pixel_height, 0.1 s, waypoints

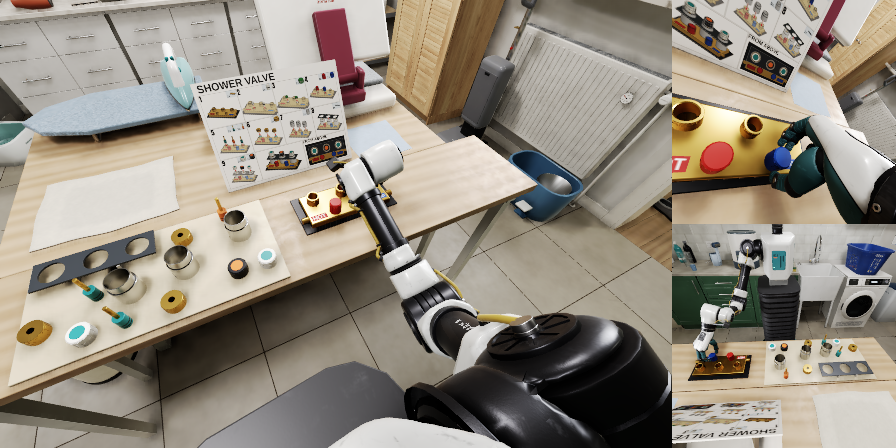R 92 571 575, 0 100 0, 3 0 100, 39, tips 15 20 124, 23 74 125, 7 74 126, -10 41 65, -22 40 58. Base. Camera 630, 1 78 63, 100 -2 0

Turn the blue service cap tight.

R364192059499400500499t500499500i500500500m500501500r500500501l501499502 B500500500
